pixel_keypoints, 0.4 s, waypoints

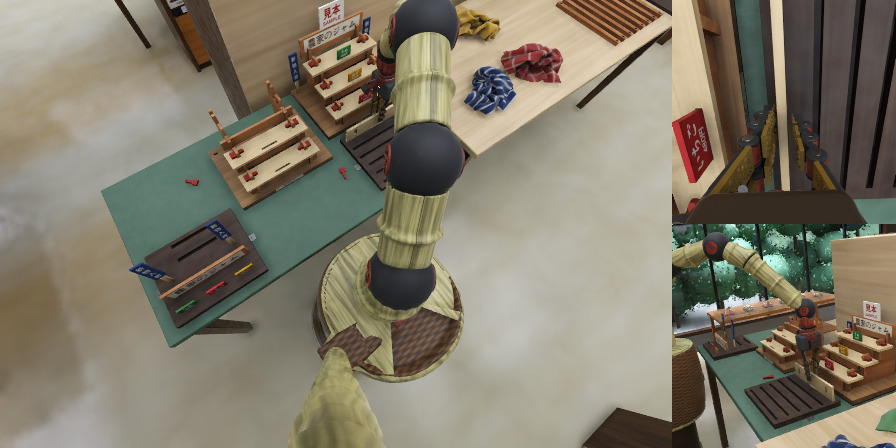R 165 -425 1085, 0 35 94, 57 77 -29, 18. Base. Camera 912, 0 -36 -93

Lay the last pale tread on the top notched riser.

R546298500539333498542338502 B500500500
